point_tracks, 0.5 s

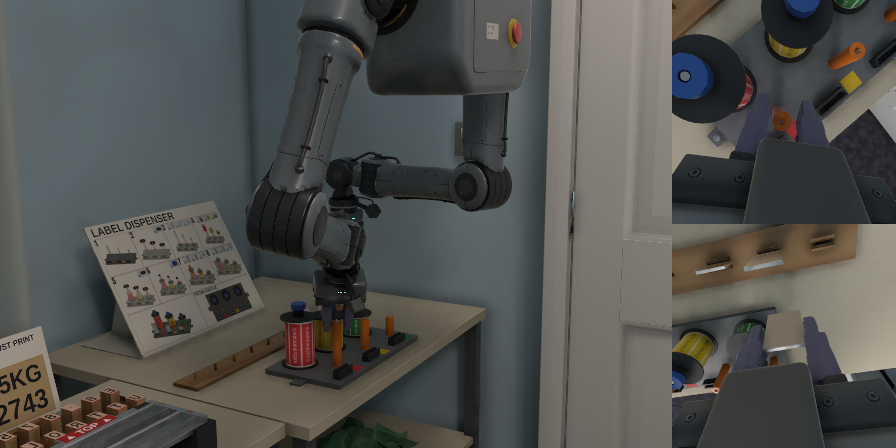R 20 90 1843, 2 98 18, 52 -17 84, 39. L 1 191 1560, -6 77 64, 99 -4 14, 30. Base. Camera 1347, -2 -98 -18
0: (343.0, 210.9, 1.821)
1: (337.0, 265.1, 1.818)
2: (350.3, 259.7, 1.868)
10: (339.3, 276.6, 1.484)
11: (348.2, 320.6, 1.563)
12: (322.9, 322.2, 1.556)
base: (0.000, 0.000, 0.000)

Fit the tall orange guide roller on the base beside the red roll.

0: (353.6, 215.5, 1.702)
1: (351.7, 271.6, 1.715)
2: (356.7, 269.5, 1.733)
10: (335.6, 237.6, 1.495)
11: (347.3, 293.7, 1.546)
12: (321.7, 295.0, 1.540)
